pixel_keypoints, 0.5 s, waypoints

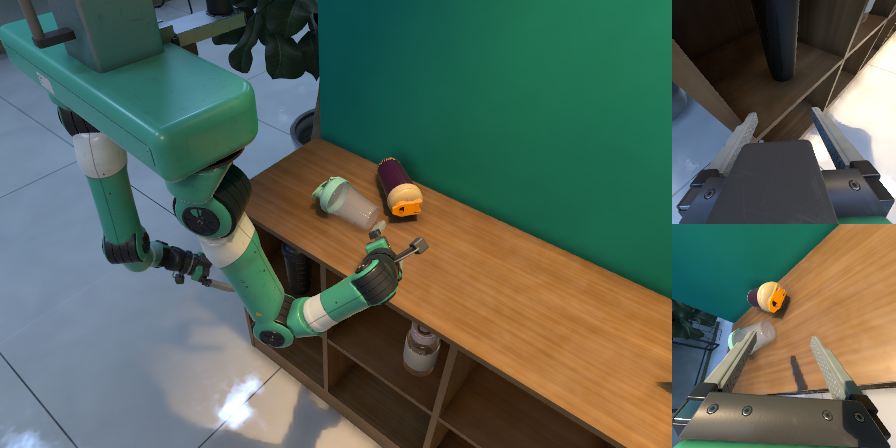R 118 43 1073, 21 -23 95, 44 89 12, 80. L -287 162 1469, 84 33 44, 12 67 -73, 80. Base. Camera 1552, 0 -74 -67

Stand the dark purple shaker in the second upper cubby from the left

R568450592545440595584464580 L365562500403599500403561500 B500500500
